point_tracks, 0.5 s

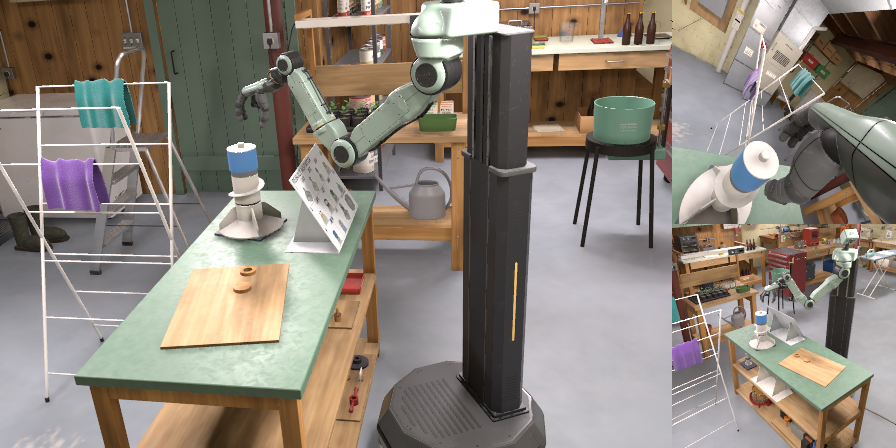R -288 -361 2321, -12 86 50, -81 -37 45, 70, tips 19 12 148, 31 101 150, 9 101 150, -13 48 80. Base. Camera 982, -7 -92 -39
0: (253.9, 85.2, 2.261)
1: (261.8, 122.5, 2.301)
2: (242.1, 114.7, 2.341)
3: (0.019, 0.012, 0.148)
4: (0.031, 0.101, 0.150)
5: (0.009, 0.101, 0.150)
6: (-0.013, 0.048, 0.080)
base: (0.000, 0.000, 0.000)

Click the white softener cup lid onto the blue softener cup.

0: (263.3, 82.7, 2.235)
1: (269.1, 120.5, 2.279)
2: (249.1, 111.0, 2.316)
5: (0.008, 0.101, 0.150)
6: (-0.013, 0.048, 0.079)
